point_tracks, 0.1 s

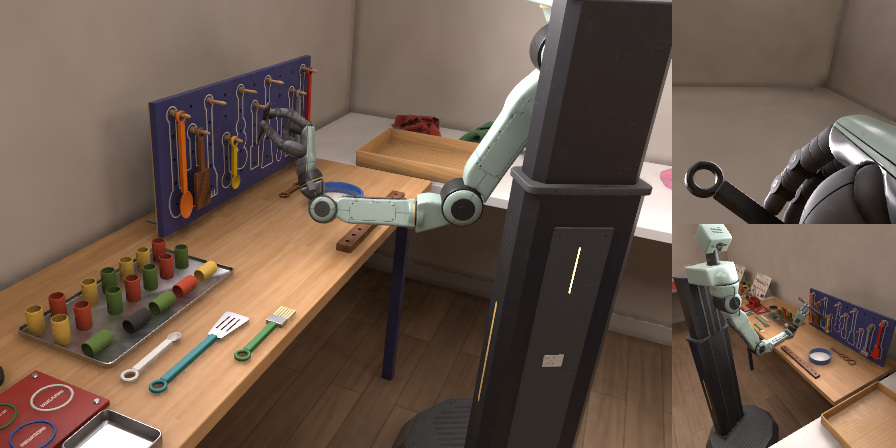R -166 -259 1585, -86 -51 -8, 48 -85 20, 11, tips 20 41 149, 31 71 149, 8 71 149, -13 51 67. Base. Camera 744, 5 -91 -42
0: (310.2, 144.1, 1.594)
1: (265.8, 124.5, 1.582)
2: (272.0, 114.5, 1.588)
3: (0.020, 0.041, 0.149)
4: (0.031, 0.071, 0.149)
5: (0.008, 0.071, 0.149)
6: (-0.013, 0.051, 0.067)
base: (0.000, 0.000, 0.000)

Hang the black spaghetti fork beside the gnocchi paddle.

0: (305.4, 146.4, 1.587)
1: (262.4, 125.9, 1.591)
2: (266.6, 120.1, 1.599)
3: (0.021, 0.059, 0.143)
4: (0.030, 0.063, 0.147)
5: (0.007, 0.063, 0.146)
